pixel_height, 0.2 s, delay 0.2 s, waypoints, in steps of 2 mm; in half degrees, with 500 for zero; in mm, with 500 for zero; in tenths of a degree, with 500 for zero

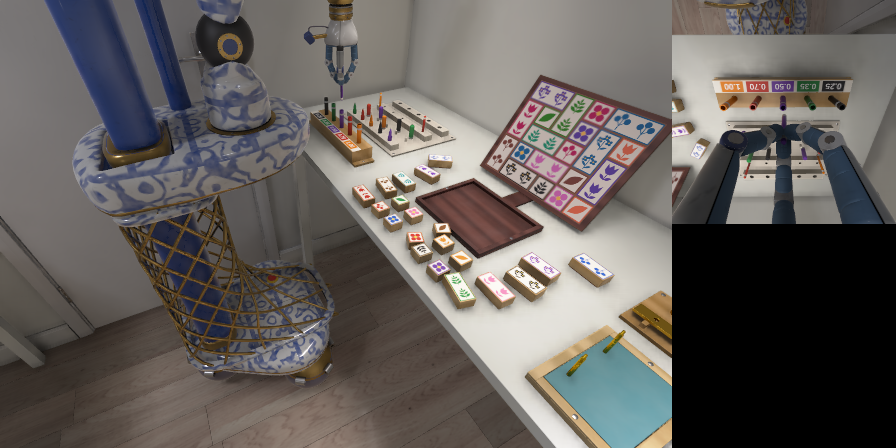R 10 327 997, 0 100 1, 8 -1 100, 2, tips 0 -9 145, 7 4 145, -8 4 145. Base. Camera 1312, -1 65 76, 100 2 0

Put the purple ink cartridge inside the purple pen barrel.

R340082487500500500499t500510494i487492492m513493492 B500500500
